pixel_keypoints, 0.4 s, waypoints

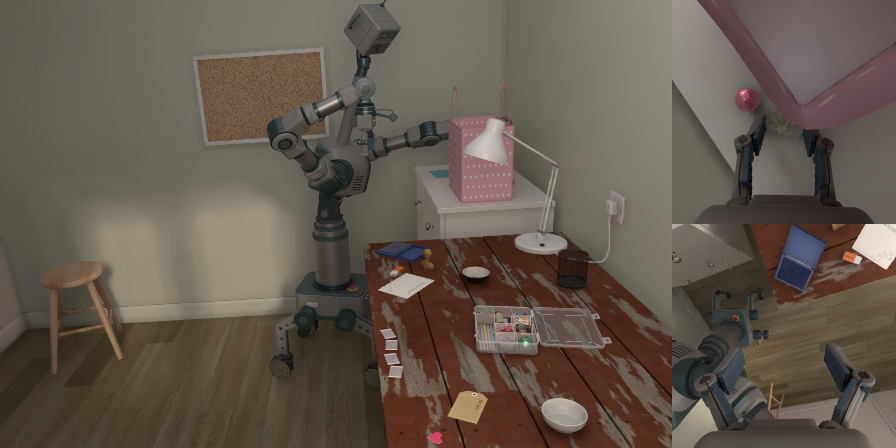R 108 -240 1915, 6 94 32, -26 33 -91, 96. L 714 -211 2444, -6 99 -9, -77 1 63, 47. Base. Camera 731, -7 -95 -32

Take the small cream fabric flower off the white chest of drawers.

R529340500 L664383501657425499669423503 B500500500
